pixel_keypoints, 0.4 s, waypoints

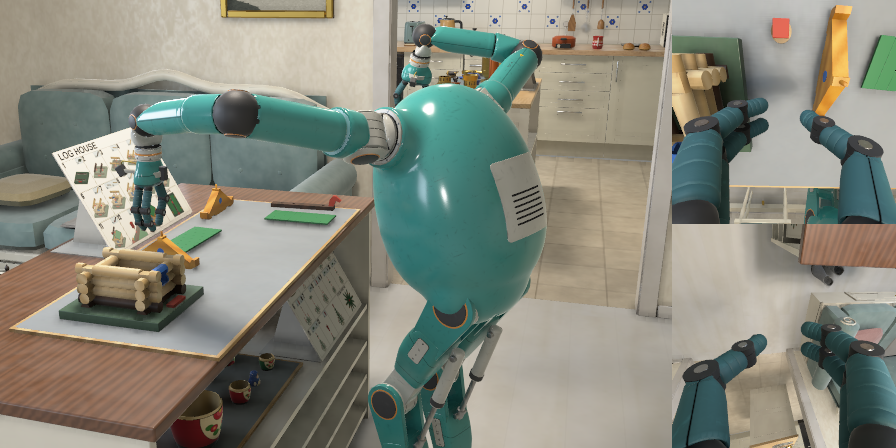R 229 -355 2385, -13 83 54, -97 -22 11, 34, tips 0 -26 145, 12 25 147, -12 25 147. L -419 -6 1772, 0 95 31, 31 -29 91, 31, tips 0 25 146, 12 -24 146, -12 -23 147. Base. Camera 669, -1 -95 -30

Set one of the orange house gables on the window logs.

R580273500582330500563325500t500499500i500500500m500500500 L321424547332491547319502545t500500500i500500500m500499500 B500500500
